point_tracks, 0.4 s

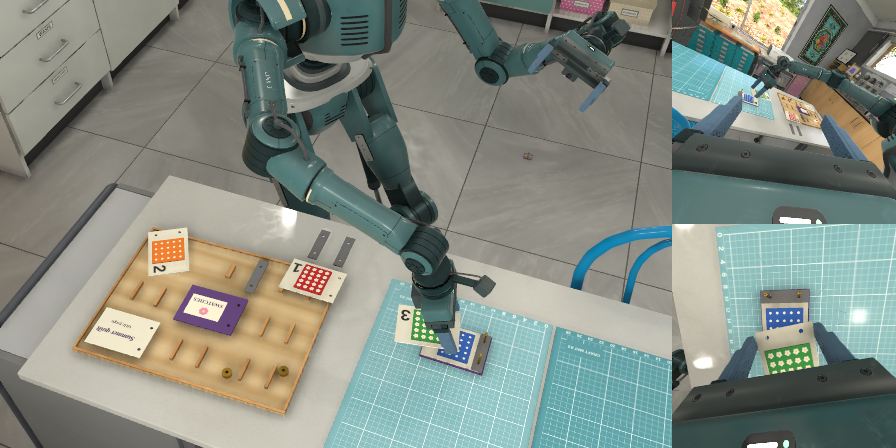R 203 180 1285, 31 66 68, -15 74 -65, 79. L 427 -264 1394, -61 63 -48, -76 -63 14, 110. Base. Camera 1136, 0 -67 -74
0: (435.7, 283.9, 1.203)
1: (451.9, 302.4, 1.317)
2: (449.0, 349.5, 1.253)
10: (586.7, 51.7, 1.453)
11: (531.6, 63.7, 1.403)
12: (586.5, 105.0, 1.386)
base: (0.000, 0.000, 0.000)

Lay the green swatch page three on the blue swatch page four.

0: (458.6, 285.9, 1.206)
1: (477.4, 310.8, 1.311)
2: (465.5, 352.4, 1.253)
10: (586.7, 51.7, 1.453)
11: (531.7, 63.6, 1.403)
12: (586.5, 105.0, 1.386)
